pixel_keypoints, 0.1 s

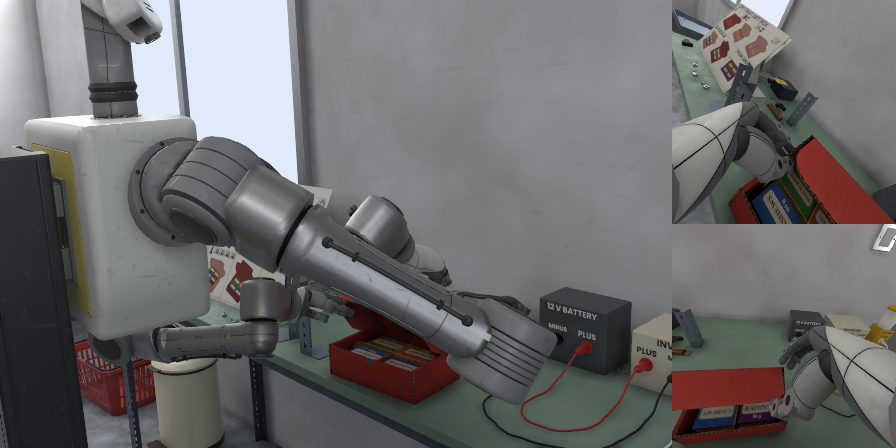R 137 133 1287, -10 78 62, 92 -15 35, 57, tips 13 14 134, 25 87 135, 7 87 135, -11 43 71. L 24 180 1455, 90 33 28, 26 11 -96, 2, tips 17 -41 133, 26 -59 135, 8 -59 135, -11 -46 61. Base. Camera 613, -5 -98 -22

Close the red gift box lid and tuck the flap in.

R584513517554602502591590510t500500500i500501499r500501500 L459603501512631502510629498t501487495i498507497m498511495r500500500 B500500500
